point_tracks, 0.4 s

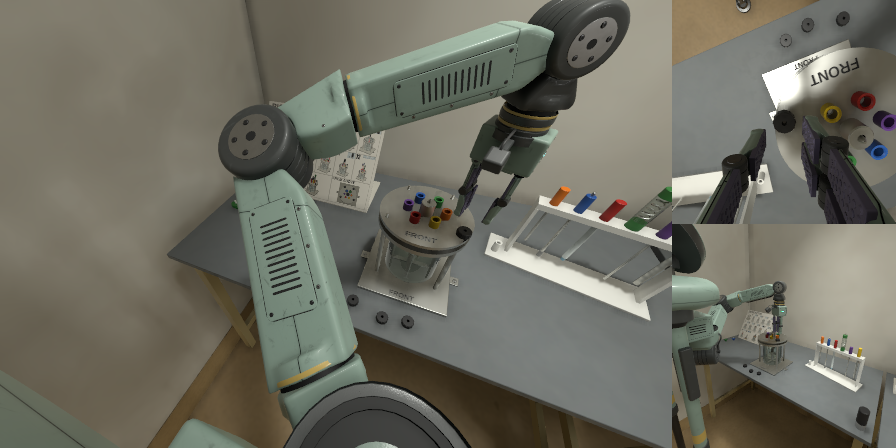R 252 -28 446, 0 71 70, -73 -48 49, 33. Base. Head 22 45. Camera 1351, 0 -71 -70
0: (509.6, 144.2, 0.362)
1: (491.9, 214.0, 0.433)
2: (461.9, 200.5, 0.459)
base: (0.000, 0.000, 0.000)
head: (0.378, 0.778)

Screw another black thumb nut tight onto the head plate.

0: (510.7, 142.2, 0.359)
1: (492.6, 212.7, 0.431)
2: (462.5, 199.2, 0.457)
